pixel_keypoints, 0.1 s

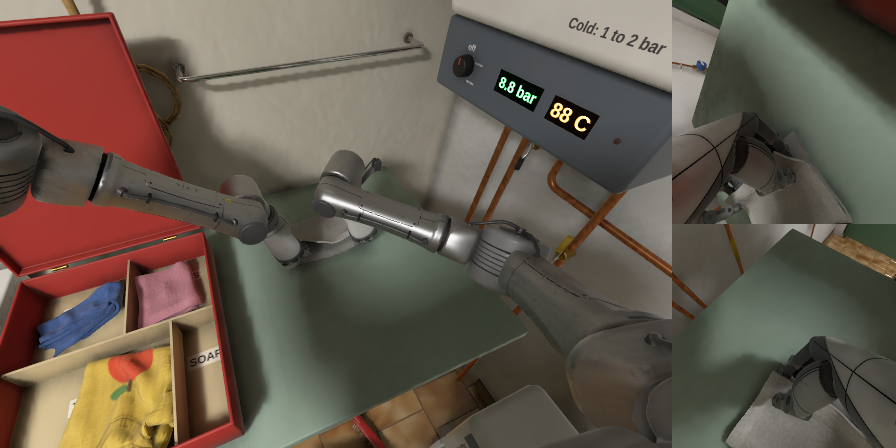R 63 3 844, -7 9 99, 43 90 -5, 7, tips 17 40 134, 24 63 135, 6 63 135, -11 62 131. L -114 57 793, 12 2 99, -53 -84 8, 7, tips 17 -39 134, 25 -63 135, 7 -63 134, -12 -62 131. Base. Head -12 46. Camera 647, 0 -69 -72

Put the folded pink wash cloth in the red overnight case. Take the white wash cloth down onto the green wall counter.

R531497492520492493527514492t498492500i500508499m500507500r500507500 L442541491452525493461546491t498508499i500493500m500493500r500493500 B500500500
